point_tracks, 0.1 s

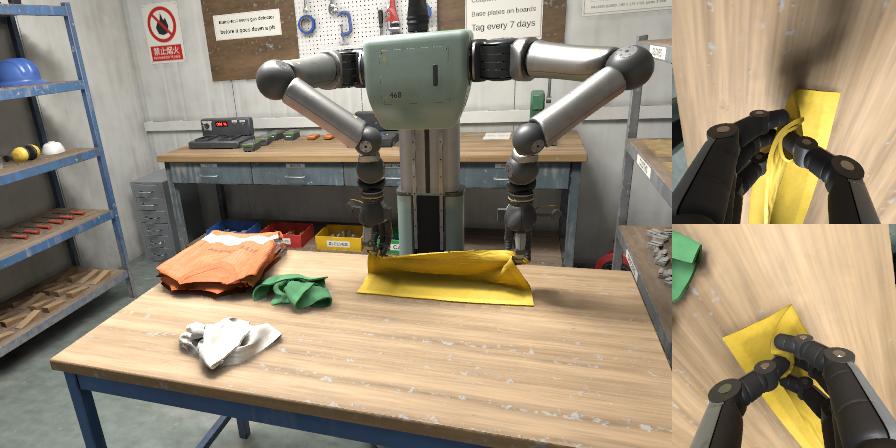R 112 74 1445, 9 94 33, 64 -31 71, 1, tips 0 -3 142, 23 0 143, 0 15 149, -23 1 144. L 465 87 1320, 8 94 34, -24 35 -91, 3, tips 0 7 142, 23 -4 144, 0 -14 147, -23 -5 144. Base. Camera 1449, -8 -94 -33
0: (372.4, 208.6, 1.405)
1: (373.0, 250.7, 1.437)
2: (377.3, 248.2, 1.452)
3: (0.000, -0.003, 0.142)
4: (0.023, 0.000, 0.143)
5: (0.000, 0.015, 0.149)
6: (-0.023, 0.001, 0.144)
10: (519.2, 212.4, 1.280)
11: (517.7, 258.8, 1.310)
12: (517.0, 255.2, 1.331)
13: (0.000, 0.007, 0.142)
14: (0.023, -0.004, 0.144)
15: (0.000, -0.014, 0.147)
16: (-0.023, -0.005, 0.144)
base: (0.000, 0.000, 0.000)

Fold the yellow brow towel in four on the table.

0: (369.1, 214.5, 1.392)
1: (370.8, 256.3, 1.428)
2: (375.2, 253.6, 1.442)
3: (0.000, 0.006, 0.137)
5: (0.000, -0.002, 0.142)
6: (-0.023, 0.000, 0.143)
10: (519.6, 217.7, 1.266)
11: (517.9, 263.6, 1.301)
12: (517.3, 260.1, 1.319)
13: (0.000, -0.002, 0.138)
14: (0.023, -0.004, 0.143)
15: (0.000, -0.003, 0.144)
16: (-0.023, -0.003, 0.143)
